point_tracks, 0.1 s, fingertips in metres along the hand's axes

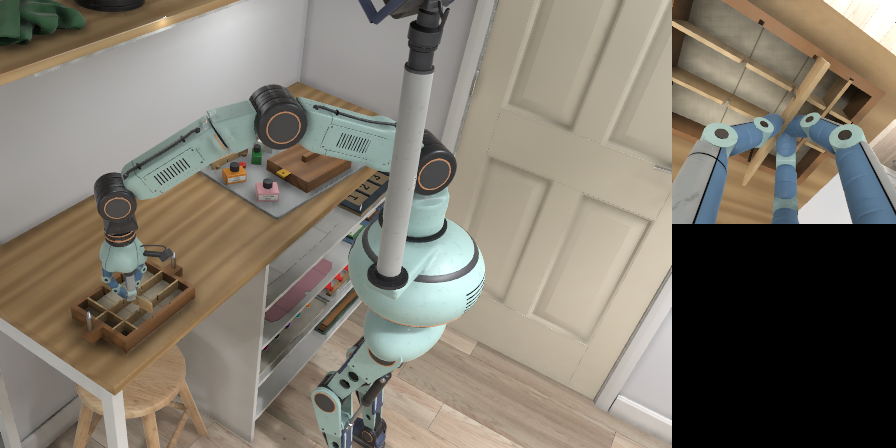R -448 147 1424, -9 79 61, -52 48 -70, 0, tips 0 -9 146, 7 5 145, -4 5 146. Base. Camera 1115, 13 -79 -60
0: (121.4, 248.3, 1.351)
1: (130.8, 288.4, 1.431)
2: (123.9, 293.6, 1.417)
3 thumb: (0.000, -0.009, 0.146)
4 index: (0.007, 0.005, 0.145)
5 middle: (-0.004, 0.005, 0.146)
base: (0.000, 0.000, 0.000)

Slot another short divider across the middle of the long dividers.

0: (121.4, 248.7, 1.351)
1: (131.8, 288.1, 1.433)
2: (122.9, 294.6, 1.415)
3 thumb: (0.000, 0.008, 0.136)
4 index: (-0.010, -0.005, 0.134)
5 middle: (0.010, -0.007, 0.134)
